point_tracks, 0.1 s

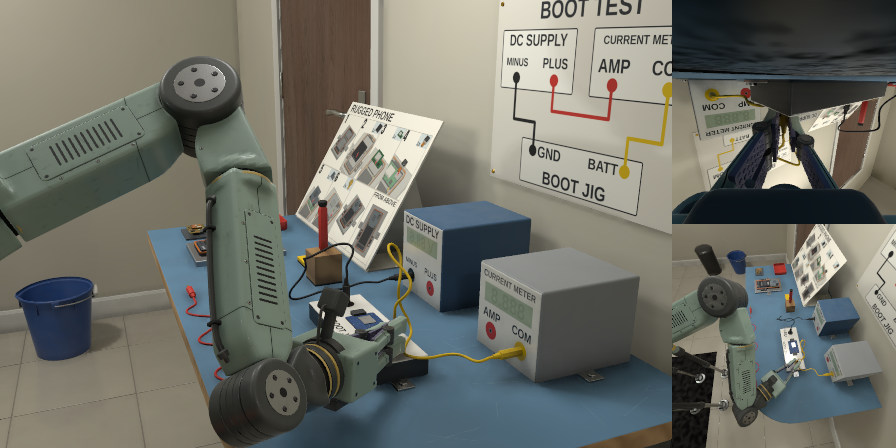R 64 137 804, 56 -12 82, -83 -14 54, 11. Base. Camera 408, -1 -96 -27
0: (332.6, 362.4, 0.705)
1: (397.7, 336.6, 0.795)
2: (376.1, 331.0, 0.812)
base: (0.000, 0.000, 0.000)

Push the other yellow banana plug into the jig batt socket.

0: (332.8, 359.2, 0.705)
1: (393.8, 334.6, 0.799)
2: (379.7, 330.8, 0.810)
